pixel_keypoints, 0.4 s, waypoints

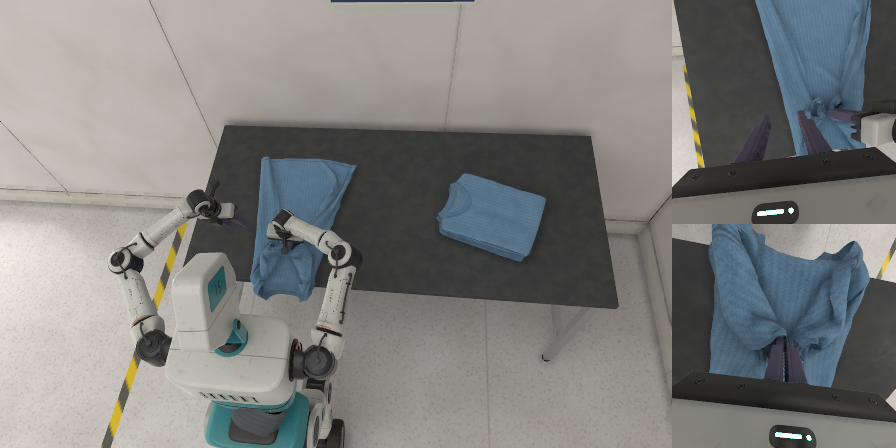R -182 85 1965, -3 37 93, -99 -12 2, 4. L -366 -3 1888, 29 27 92, 96 -3 -29, 51. Base. Camera 2553, -9 -51 -86

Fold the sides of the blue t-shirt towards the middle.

R450515508457532507448531507 L384483500409497500392498500 B500500500
